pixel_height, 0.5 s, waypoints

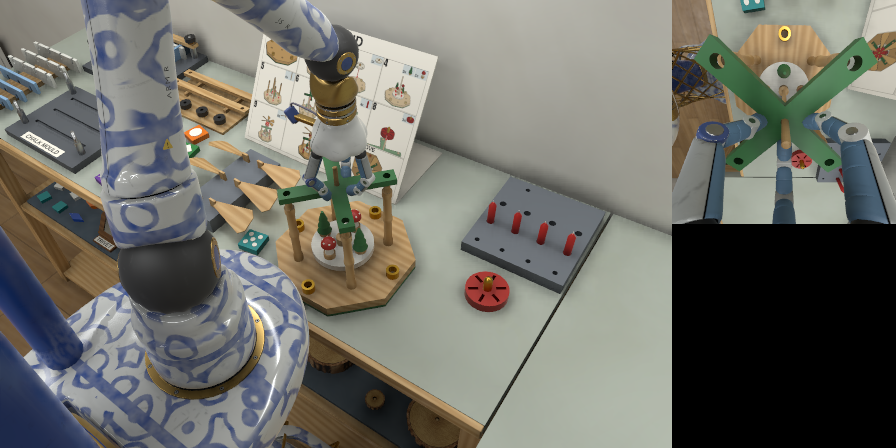R -40 682 734, 0 100 2, 91 -1 42, 33, tips 0 -29 147, 26 17 147, -12 8 142. Base. Camera 879, -6 72 69, 100 8 0

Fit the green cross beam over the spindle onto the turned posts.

R342187194499500501485t500514495i487483493m500499500
